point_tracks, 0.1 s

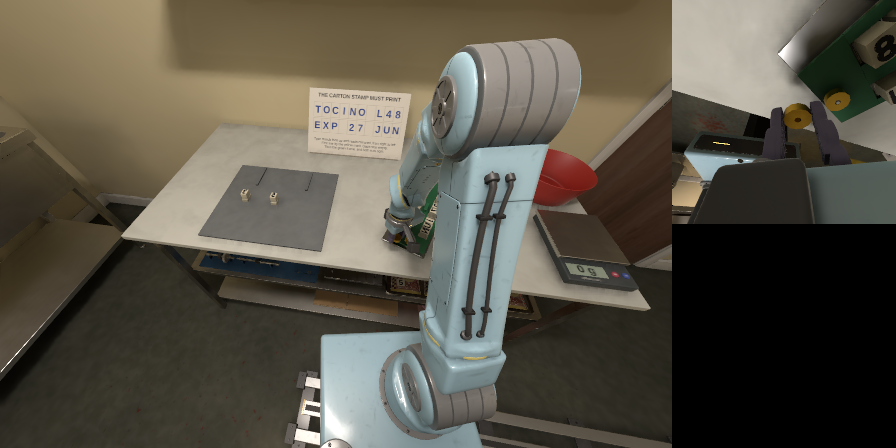R 168 42 710, 0 63 78, 89 -35 29, 27. Base. Camera 1450, 0 -63 -78
0: (400.3, 210.1, 0.617)
1: (385.1, 240.1, 0.703)
2: (398.0, 234.3, 0.717)
base: (0.000, 0.000, 0.000)

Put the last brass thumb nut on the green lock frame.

0: (400.0, 210.0, 0.617)
1: (388.6, 238.4, 0.707)
2: (394.2, 235.9, 0.713)
base: (-0.010, -0.051, 0.001)
